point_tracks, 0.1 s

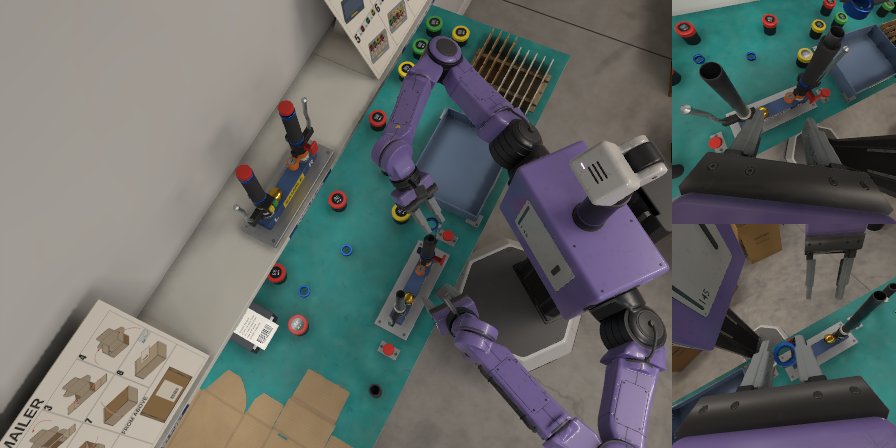R 233 -5 1328, 52 73 44, -77 63 -14, 32. L 249 177 1342, -21 -30 93, 90 -44 6, 54. Base. Camera 1556, -10 -34 -94
0: (408.5, 183.1, 1.275)
1: (439.1, 214.4, 1.332)
2: (423.1, 227.8, 1.325)
10: (457.3, 317.7, 1.230)
11: (450.4, 288.4, 1.344)
12: (423.5, 302.0, 1.339)
base: (0.000, 0.000, 0.000)

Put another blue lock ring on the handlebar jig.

0: (405.2, 196.5, 1.266)
1: (436.6, 226.0, 1.323)
2: (424.8, 238.2, 1.316)
10: (442.7, 341.0, 1.246)
11: (438.7, 311.9, 1.362)
12: (411.8, 324.7, 1.358)
